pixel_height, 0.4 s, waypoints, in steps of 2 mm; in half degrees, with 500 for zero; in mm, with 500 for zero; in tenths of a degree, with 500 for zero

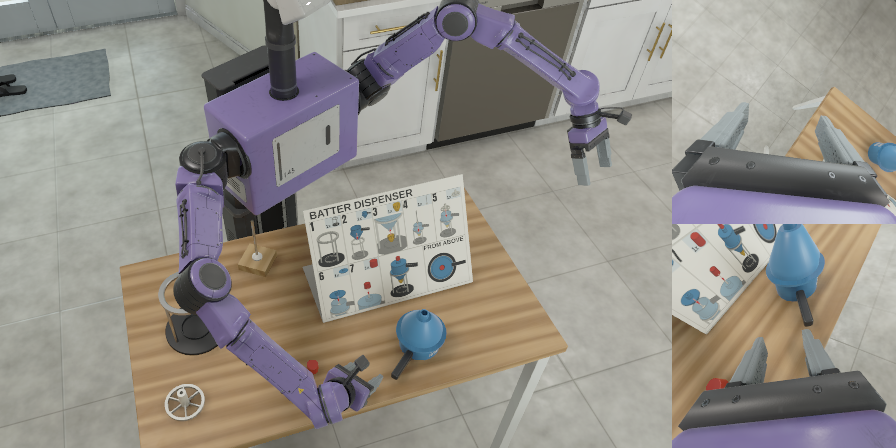R 69 1304 736, 45 59 67, 81 3 -58, 50. L 631 1061 1152, 30 87 -39, -72 -6 -70, 94. Base. Camera 2132, 0 74 68, 100 0 0

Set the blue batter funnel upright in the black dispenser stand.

R388374414500496496500 L594170535500500500500 B500500500
